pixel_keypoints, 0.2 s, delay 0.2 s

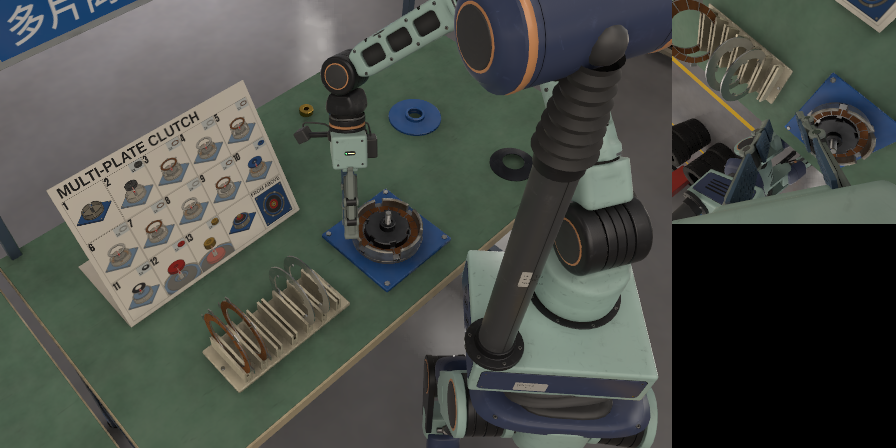R 27 -5 1286, 4 89 45, -6 -44 89, 43. Base. Camera 1130, 0 -63 -78

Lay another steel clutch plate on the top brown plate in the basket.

R518415496513517485505503479 B500500500
